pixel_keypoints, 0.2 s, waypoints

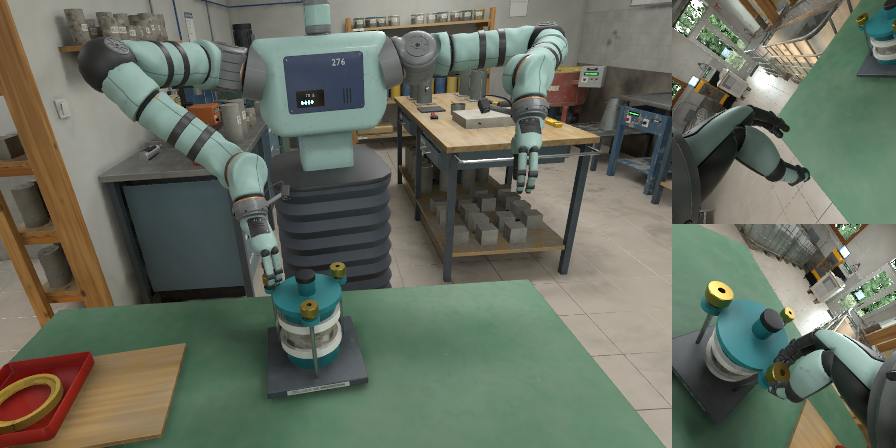R -120 98 763, 6 91 42, 33 38 -86, 21, tips 8 21 104, 20 54 105, 6 56 106. L 347 -81 773, 7 90 42, 18 -43 89, 56, tips 13 -5 105, 21 -73 106, 6 -73 105. Base. Camera 574, -7 -91 -42

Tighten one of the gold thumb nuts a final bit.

R426489501435571494436582509t510522493i498490497m499486495 L690336501677423503686444497t500500500i500500500m500500500 B500500500
